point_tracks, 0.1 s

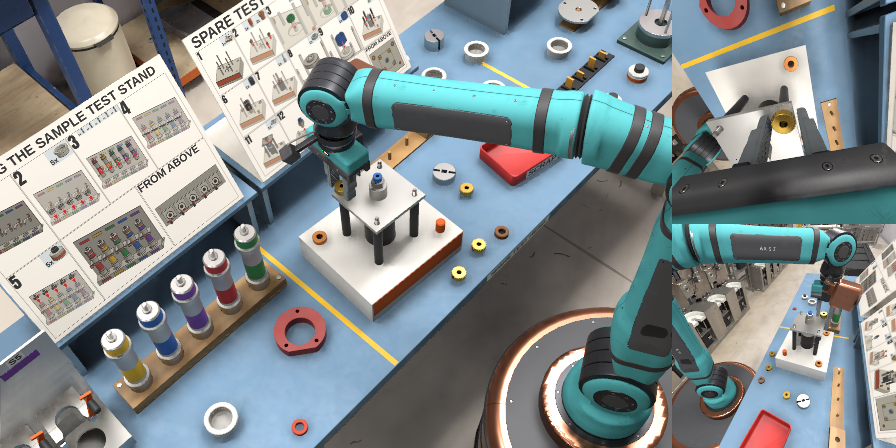R 10 -67 1310, 8 60 80, -64 -58 50, 33. Camera 1216, -7 -59 -80
0: (335.4, 138.3, 1.215)
1: (350.6, 193.6, 1.297)
2: (331.1, 176.9, 1.324)

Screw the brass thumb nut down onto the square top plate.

0: (335.5, 139.0, 1.214)
1: (355.3, 187.4, 1.305)
2: (325.9, 183.6, 1.315)
